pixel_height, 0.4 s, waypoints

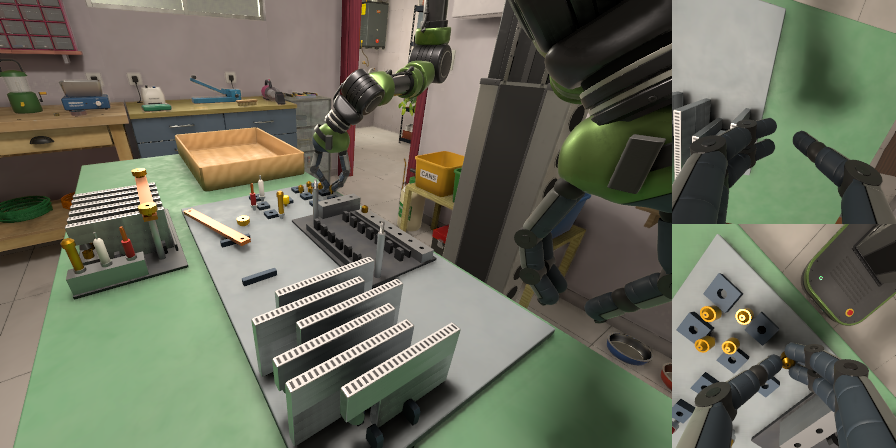R -8 295 767, 0 100 0, 99 0 -13, 4, tips 0 -10 145, 12 10 146, -12 11 146. L 204 169 202, 0 100 0, 66 0 -75, 16, tips 0 17 145, 12 -16 146, -12 -16 146. Base. Camera 348, 1 47 88, 100 -2 0

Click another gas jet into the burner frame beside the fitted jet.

R347176097500501500496t500507497i500494498m500493498 L576292179500500500501t500500500i500500500m500500500 B500500500
